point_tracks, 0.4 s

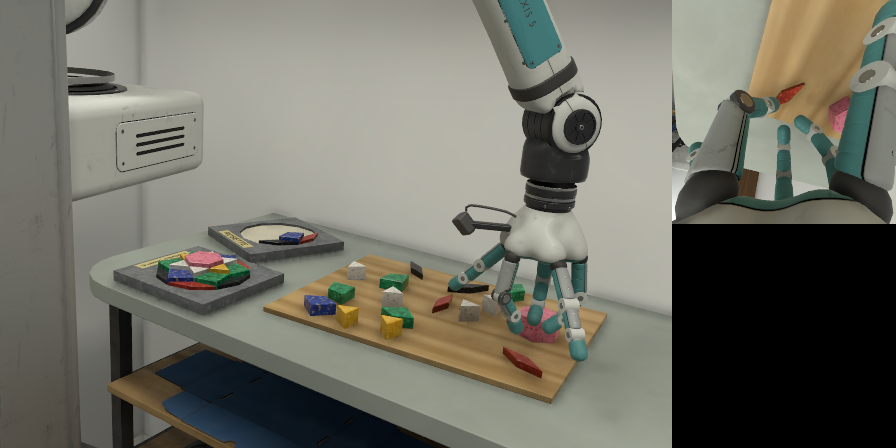R 247 122 883, -6 96 27, 89 -7 46, 28, tips 0 -22 146, 112 -36 130, 13 17 147, -13 18 147, -113 -36 129. Base. Camera 416, 7 -96 -27
0: (543.8, 228.6, 0.850)
1: (515.6, 321.9, 0.872)
2: (544.2, 316.8, 0.894)
3: (0.000, -0.022, 0.146)
4: (0.112, -0.036, 0.130)
5: (0.013, 0.017, 0.147)
6: (-0.013, 0.018, 0.147)
7: (-0.113, -0.036, 0.129)
base: (0.000, 0.000, 0.000)

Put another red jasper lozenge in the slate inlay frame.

0: (541.3, 237.6, 0.854)
1: (513.1, 330.3, 0.875)
2: (541.7, 325.1, 0.897)
4: (0.113, -0.037, 0.129)
5: (0.012, 0.017, 0.147)
6: (-0.013, 0.017, 0.146)
7: (-0.112, -0.037, 0.129)
